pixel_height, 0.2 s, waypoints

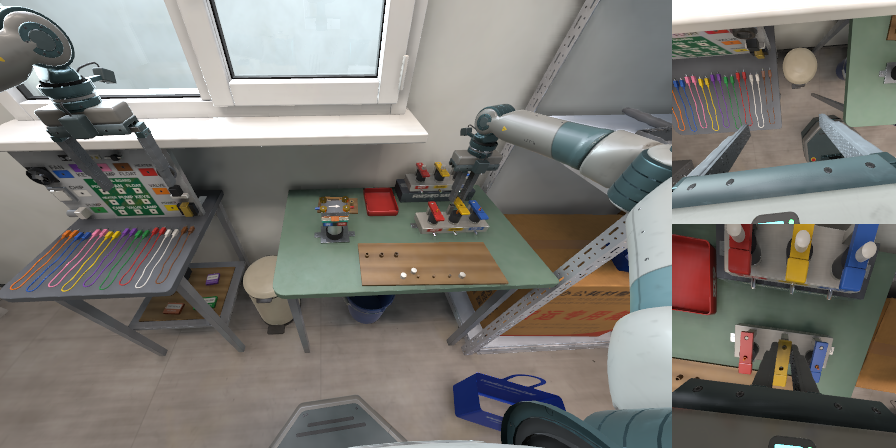R 419 482 612, 0 100 0, 100 0 4, 23. L -460 300 437, 0 100 0, 99 0 12, 128. Base. Camera 592, 0 71 71, 100 0 0

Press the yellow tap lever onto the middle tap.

R456197109500502500477 L137181292500500500500 B500500500
